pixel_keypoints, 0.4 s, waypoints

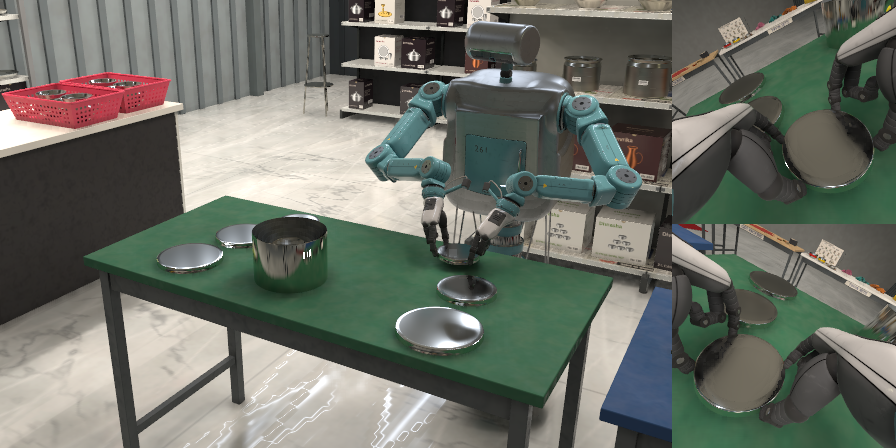R 287 64 1961, 26 94 20, -53 31 -79, 41, tips 13 8 124, 14 83 125, 6 44 66. L 375 84 1910, -25 83 50, 52 -32 79, 40, tips 11 -9 124, 14 -84 125, 6 -44 66. Base. Camera 803, -1 -93 -36

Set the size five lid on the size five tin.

R582428433596491431589499436t504505500i501495500m500500500 L644445431631502431624509436t504494500i501505500m500500500 B500500500
